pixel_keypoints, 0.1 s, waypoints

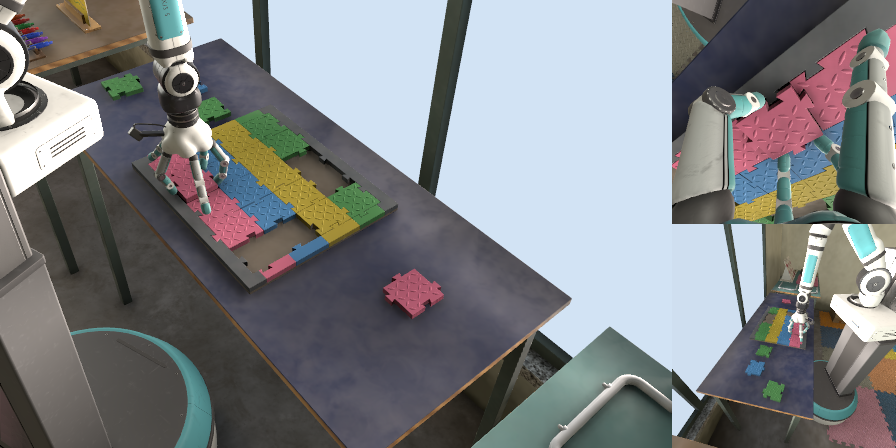R -298 -95 1377, -3 72 70, 76 -44 48, 81, tips 0 -49 147, 107 -34 134, 29 40 146, -28 39 147, -107 -35 134. Base. Camera 938, 3 -71 -70

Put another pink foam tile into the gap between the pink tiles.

R351362500338446501377419499t500502500i501500500m500500501r500500501l499500500 B500499500
